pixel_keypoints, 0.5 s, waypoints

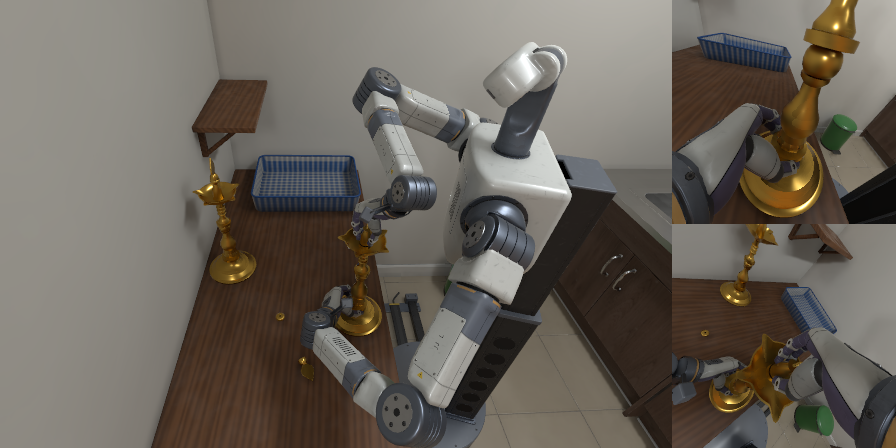R 75 34 897, -4 76 65, -57 -55 61, 17, tips 15 29 124, 25 61 126, 6 62 125, -10 43 56, -22 41 51. L 60 239 1072, 68 31 66, 30 70 -64, 41, tips 16 -17 124, 24 -77 125, 6 -70 126, -10 -43 56, -22 -42 51. Base. Camera 1721, 4 -76 -64

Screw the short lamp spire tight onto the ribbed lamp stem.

R533459504536523506521511501t500496500i500504500m500504500r500500500l501499501 L491605502521626505516607497t508466490i498515497m499517494r500501500l501500500 B500500500
